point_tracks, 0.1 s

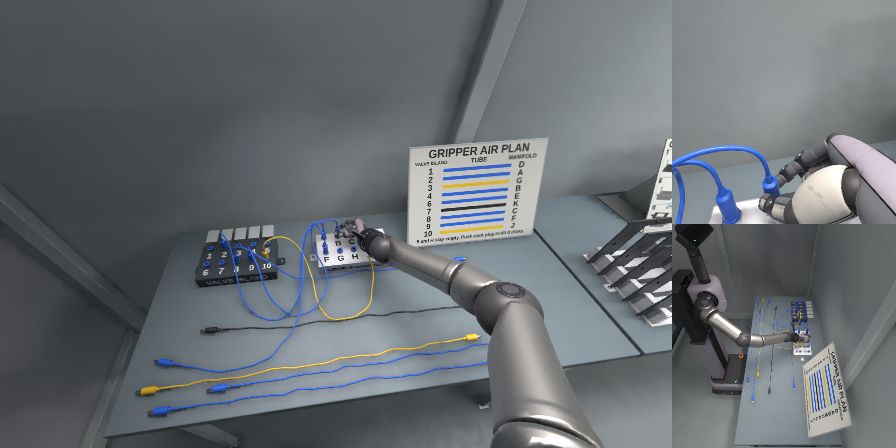R 8 22 828, -78 20 60, 34 -67 66, 2, tips 14 30 104, 14 50 105, 5 38 53, -8 36 47. Base. Camera 679, 0 -70 -72
0: (371.3, 222.3, 0.756)
1: (336.4, 232.7, 0.821)
2: (338.8, 227.7, 0.835)
3: (0.014, 0.030, 0.104)
4: (0.014, 0.050, 0.105)
5: (0.005, 0.038, 0.053)
6: (-0.008, 0.036, 0.047)
base: (0.000, 0.000, 0.000)

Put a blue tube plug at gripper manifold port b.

0: (369.2, 218.8, 0.751)
1: (336.1, 232.2, 0.819)
2: (338.5, 227.1, 0.834)
3: (0.014, 0.028, 0.104)
4: (0.013, 0.052, 0.105)
5: (0.005, 0.038, 0.054)
